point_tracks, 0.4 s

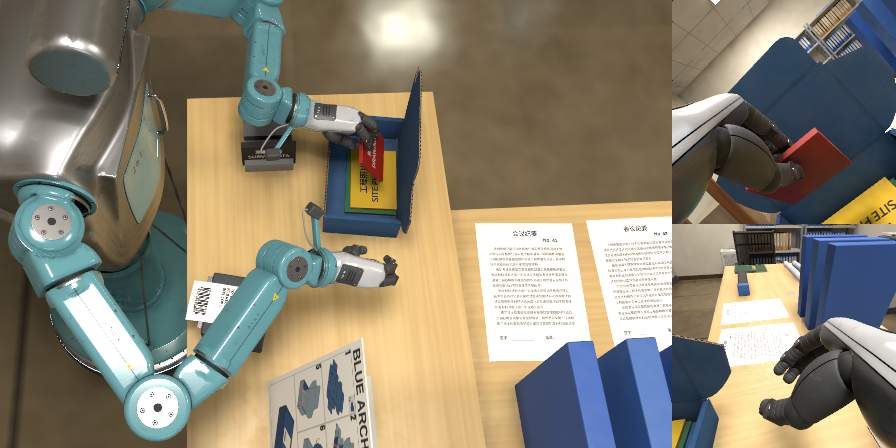R 67 58 1379, 25 -20 95, 88 45 -14, 30, tips 15 24 124, 21 69 125, 4 70 125. L 55 -151 1490, 53 37 76, -84 18 51, 3, tips 15 -37 124, 21 -54 126, 4 -55 125. Base. Camera 1453, 6 -41 -91
0: (357.7, 273.6, 1.266)
1: (360.4, 249.3, 1.383)
2: (385.8, 262.5, 1.376)
3: (0.015, 0.024, 0.124)
4: (0.021, 0.069, 0.125)
5: (0.004, 0.070, 0.125)
10: (330.1, 112.9, 1.399)
11: (358.9, 144.7, 1.496)
12: (369.4, 141.9, 1.484)
13: (0.015, -0.037, 0.124)
14: (0.021, -0.054, 0.126)
15: (0.004, -0.055, 0.125)
base: (0.000, 0.000, 0.000)

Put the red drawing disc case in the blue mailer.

0: (357.7, 274.0, 1.266)
1: (360.4, 249.8, 1.383)
2: (385.8, 262.9, 1.376)
3: (0.015, 0.024, 0.125)
10: (331.0, 122.3, 1.427)
11: (361.9, 152.3, 1.521)
12: (370.6, 149.8, 1.511)
13: (0.017, -0.054, 0.118)
14: (0.020, -0.043, 0.122)
15: (0.004, -0.050, 0.123)
